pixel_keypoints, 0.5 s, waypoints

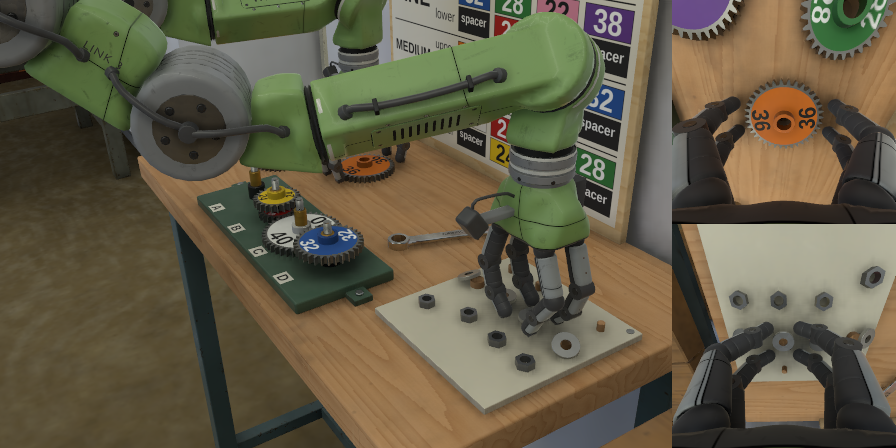R 200 86 741, 6 88 47, -48 -39 79, 21, tips 19 -19 146, 18 19 147, -18 19 147, -18 -19 147. L 44 -100 1139, 7 88 47, 84 -30 45, 98, tips 18 57 147, 18 -57 146, -18 -57 146, -18 57 146. Base. Camera 466, -7 -88 -47

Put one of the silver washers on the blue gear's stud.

R699476503708646501677615505t500500500i500500500m500500500r500500500 L523303502557396504494427502t500500500i500500500m500500500r500500500 B501500500
